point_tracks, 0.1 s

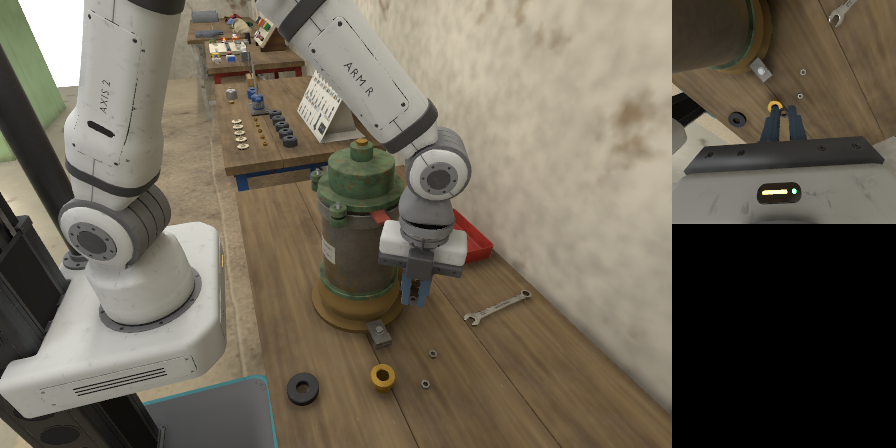R 119 111 551, 1 81 59, 96 15 -22, 12. Base. Camera 582, -2 -82 -58
0: (423.2, 233.1, 0.481)
1: (402.2, 293.3, 0.555)
2: (423.4, 297.4, 0.548)
base: (0.000, 0.000, 0.000)

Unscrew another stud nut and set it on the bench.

0: (439.3, 253.2, 0.515)
1: (422.4, 306.8, 0.590)
2: (433.8, 312.4, 0.580)
